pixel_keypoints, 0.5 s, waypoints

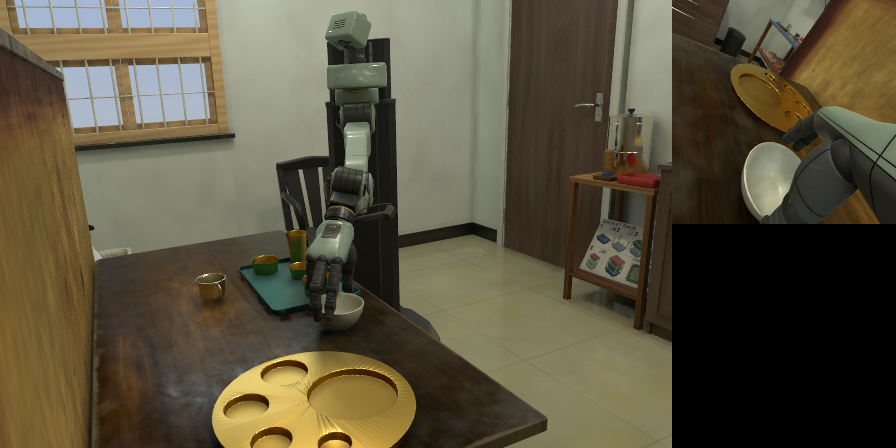R 1 157 1032, 0 99 13, -36 12 -93, 115, tips 19 -13 147, 31 125 149, 8 126 150, -13 48 80. Base. Camera 1185, -5 -97 -25

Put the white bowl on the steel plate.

R499535503511611500488637506t500508501i500493501m500496500r500500499 B500500500
